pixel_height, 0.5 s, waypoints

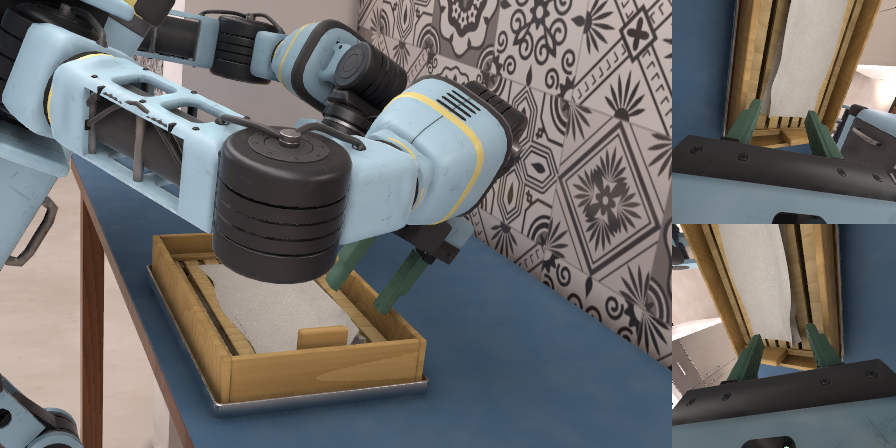R 60 364 877, -49 87 -6, 81 48 33, 56. L -13 364 1067, -36 85 -38, -81 -49 -33, 58. Base. Camera 453, 3 32 95, 100 -9 0

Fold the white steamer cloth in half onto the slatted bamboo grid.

R355214172508500479514 L290159173508501479512 B500500500
